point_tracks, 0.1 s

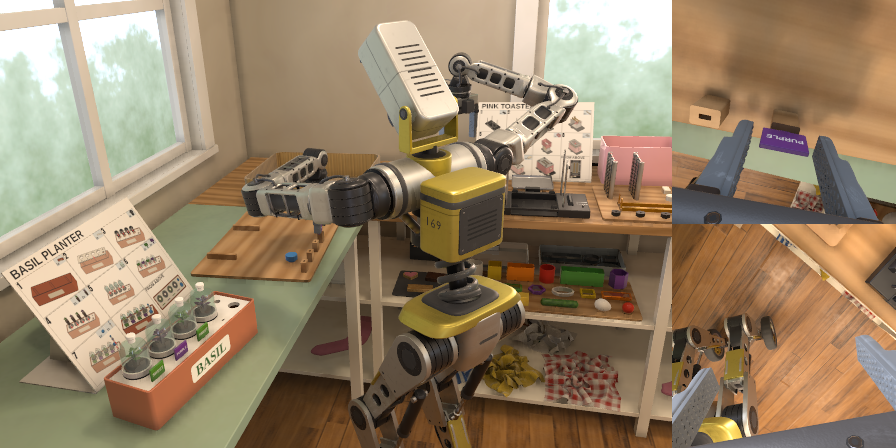R 361 -258 1762, 5 92 39, 81 -27 52, 110. L -48 6 1800, 6 92 39, 21 -39 90, 49. Base. Camera 1583, -6 -92 -39
0: (458.3, 95.0, 1.715)
1: (441.4, 140.0, 1.728)
2: (472.5, 131.7, 1.795)
10: (316.1, 187.5, 1.754)
11: (321.6, 220.5, 1.831)
12: (316.2, 229.5, 1.770)
base: (0.000, 0.000, 0.000)

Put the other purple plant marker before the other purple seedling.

0: (458.3, 95.0, 1.715)
1: (441.4, 140.0, 1.728)
2: (472.4, 131.7, 1.795)
10: (316.0, 187.4, 1.754)
11: (320.6, 222.0, 1.820)
12: (317.2, 227.7, 1.781)
